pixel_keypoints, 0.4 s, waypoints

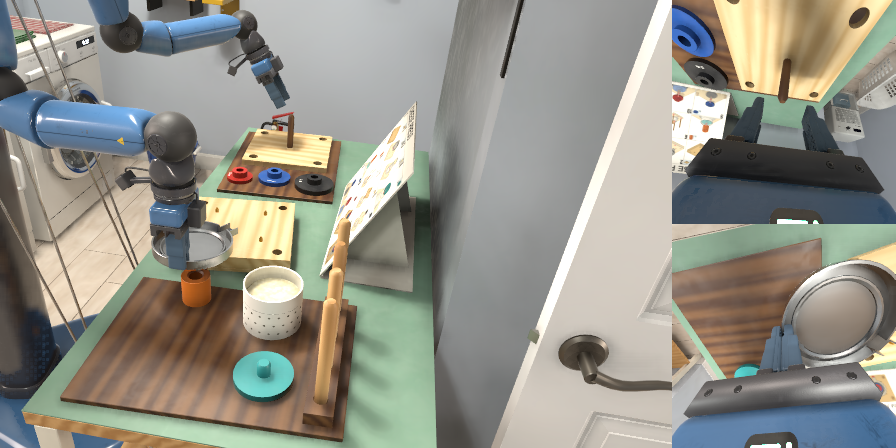R -268 61 909, -9 86 51, 10 -50 86, 4. L -155 -356 1529, 42 80 42, 10 -50 86, 55. Base. Camera 664, 9 -85 -51

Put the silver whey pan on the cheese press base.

R364438563369531563367523556 L425256500 B500500500
